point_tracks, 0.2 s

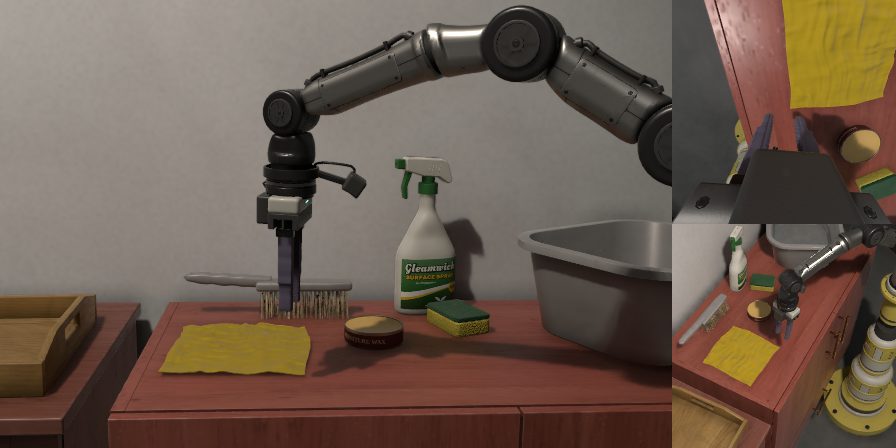R -60 95 989, -3 98 22, 18 -21 96, 28. Camera 1213, 1 -98 -18
0: (289.8, 205.4, 0.963)
1: (284.1, 301.7, 0.966)
2: (292.9, 290.5, 1.012)

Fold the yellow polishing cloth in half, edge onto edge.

0: (259.7, 227.8, 0.972)
1: (255.1, 322.2, 0.979)
2: (261.0, 311.3, 1.020)
